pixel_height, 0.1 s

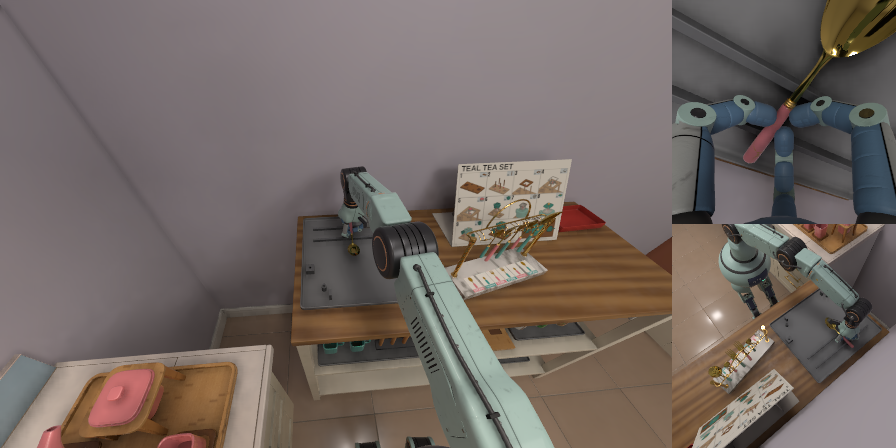R 55 657 644, -1 100 5, -100 0 -8, 13, tips 0 -16 133, 12 7 133, -12 7 133. Base. Head -3 44. Camera 673, 0 69 72, 100 0 0

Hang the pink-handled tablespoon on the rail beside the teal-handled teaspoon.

R349231016500500500494t500499500i495497500m505497500
